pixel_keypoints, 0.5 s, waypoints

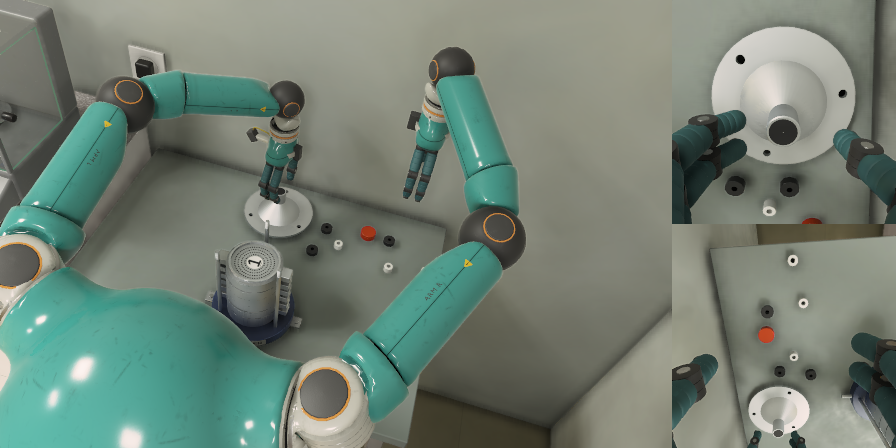R 160 -98 1109, -13 66 74, -27 70 -67, 96, tips 0 -57 146, 12 56 147, -12 56 147. L -124 -85 1278, -12 66 74, 45 -63 64, 63, tips 0 45 146, 12 -35 147, -12 -35 147. Base. Camera 999, 12 -66 -74

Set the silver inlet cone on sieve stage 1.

R597351500586395502576455498t500500500i500500500m500500500 L447390511450438504438461516t500486499i500509499m500509499
